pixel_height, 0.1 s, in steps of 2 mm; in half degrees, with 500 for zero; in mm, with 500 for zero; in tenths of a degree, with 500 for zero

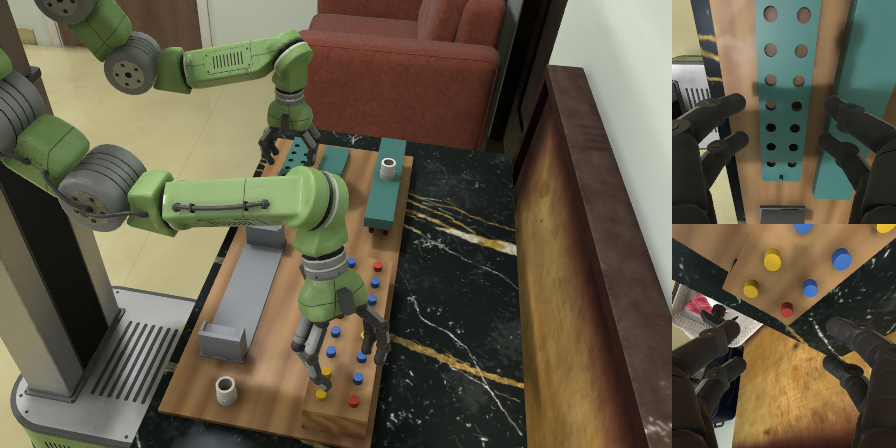R 41 735 489, 21 90 -37, 87 0 49, 70, tips 18 -43 146, 18 43 147, -18 43 147, -18 -43 147. L -73 814 1077, 0 100 0, 98 0 -19, 63, tips 18 40 146, 18 -40 147, -18 -40 146, -18 40 147. Base. Camera 1597, 2 69 73, 100 -4 0

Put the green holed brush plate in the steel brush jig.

R346362431t500500501i500500500m500500500r500500500 L291161381500501500501t500501500i500499500m500499500r500501500 B500500500
